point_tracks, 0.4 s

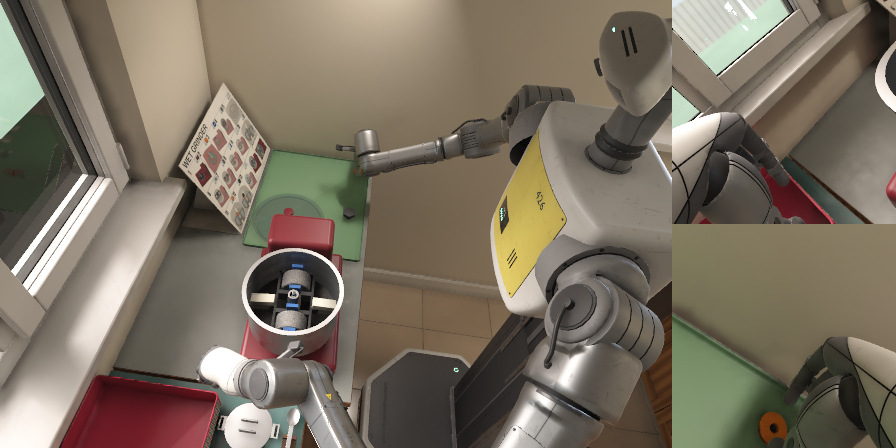R 84 -205 1607, -8 65 76, 19 -74 65, 21, tips 15 25 122, 17 76 124, 7 47 80, -11 43 71. L -229 310 897, -23 57 79, 86 49 -10, 19, tips 15 -26 134, 16 -76 135, 7 -46 80, -11 -44 71. Base. Camera 1101, 8 -65 -76
0: (362.3, 140.9, 1.515)
1: (357.1, 170.4, 1.593)
2: (358.8, 163.1, 1.620)
3: (0.015, 0.025, 0.122)
4: (0.017, 0.076, 0.124)
5: (0.007, 0.047, 0.080)
6: (-0.011, 0.043, 0.071)
10: (224.5, 355.6, 0.802)
11: (230.6, 380.4, 0.895)
12: (214.5, 370.1, 0.899)
13: (0.015, -0.026, 0.134)
14: (0.016, -0.076, 0.135)
15: (0.007, -0.046, 0.080)
16: (-0.011, -0.044, 0.071)
base: (0.000, 0.000, 0.000)

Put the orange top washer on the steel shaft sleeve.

0: (362.0, 141.4, 1.515)
1: (356.8, 170.9, 1.593)
2: (358.6, 163.5, 1.619)
4: (0.017, 0.077, 0.124)
10: (224.3, 355.7, 0.802)
11: (230.6, 380.4, 0.895)
12: (214.3, 370.1, 0.899)
13: (0.015, -0.025, 0.135)
14: (0.016, -0.077, 0.135)
